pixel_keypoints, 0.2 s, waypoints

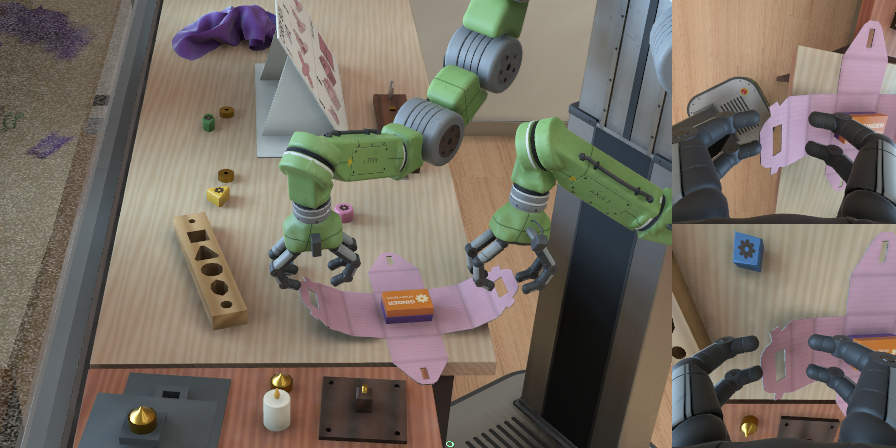R -35 91 1825, 1 73 68, 99 -10 9, 48, tips 18 -32 131, 18 32 130, -18 32 131, -18 -32 130. L 273 102 1822, -18 89 42, -97 -9 -23, 48, tips 18 32 131, 18 -32 131, -18 -32 130, -18 32 131. Base. Camera 1175, 3 -82 -57

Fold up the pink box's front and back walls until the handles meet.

R485485494467569495506563494t500500500i500500500m500500500r500506499 L677480492637575492678580493t500501500i500499500m500507499r500501500 B500500500
